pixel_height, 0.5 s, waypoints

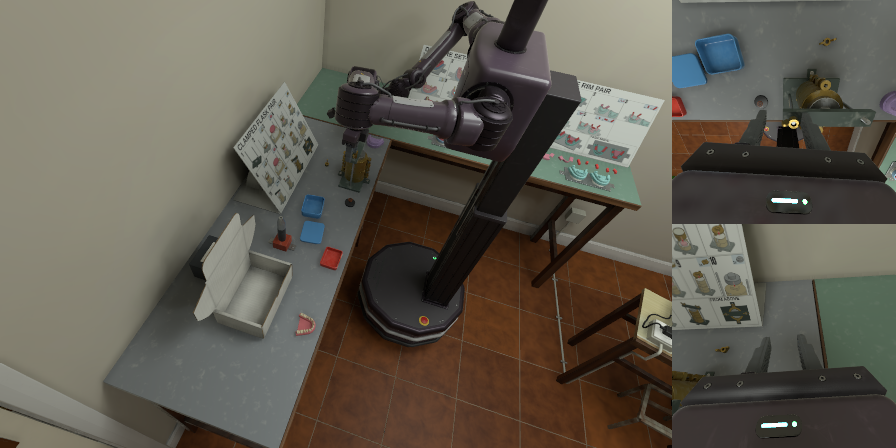R 147 881 1295, -74 64 19, 25 0 97, 38. L 126 857 1004, 0 100 0, 39 0 92, 50. Base. Camera 1039, 7 78 62, 100 -8 0

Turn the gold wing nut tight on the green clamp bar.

R353111158 L358160182501469499501 B500500500
